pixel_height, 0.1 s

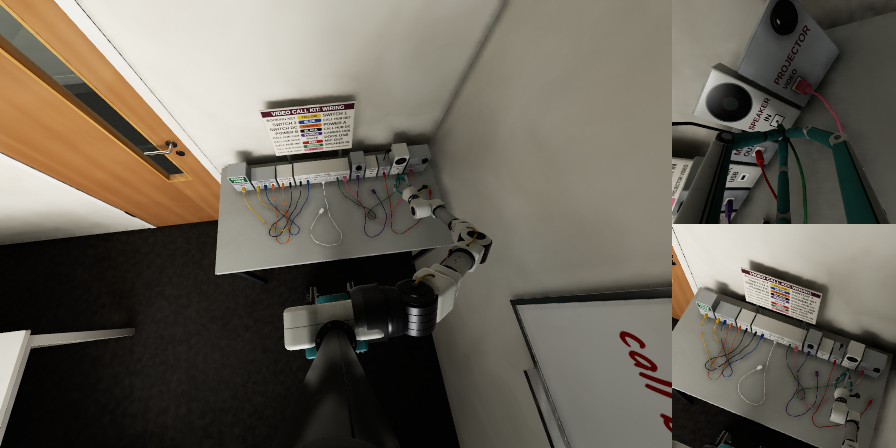R 361 1152 727, -15 44 89, 6 90 -43, 6, tips 0 -9 199, 9 4 199, -8 3 199. Base. Camera 1202, -1 93 36, 100 1 0

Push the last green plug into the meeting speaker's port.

R398176048499499500497t500500500i498500499m502500500 B500500500
